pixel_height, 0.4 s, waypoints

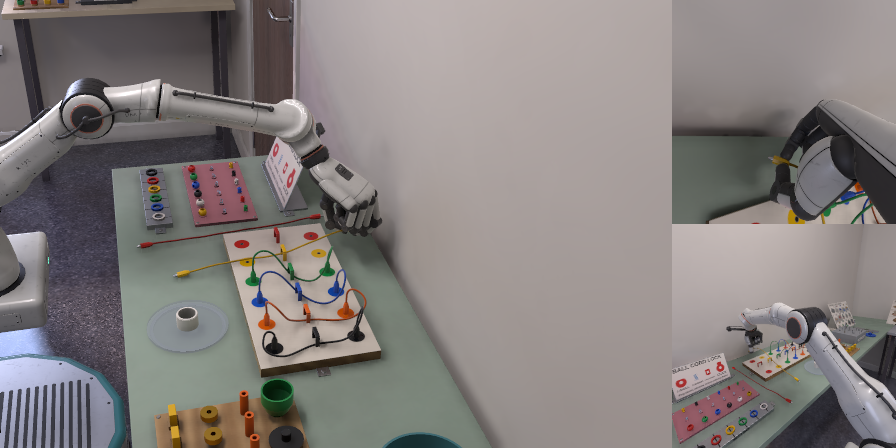R 69 956 1478, 0 100 -3, 93 -2 -36, 0, tips 25 51 154, 26 79 156, 9 63 90, -14 60 80, -31 59 73. Base. Camera 1002, 2 53 85, 100 -4 0

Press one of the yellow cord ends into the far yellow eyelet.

R337230059466458505500t502514494i502487493m500501499r500501499l501500500 B500500500
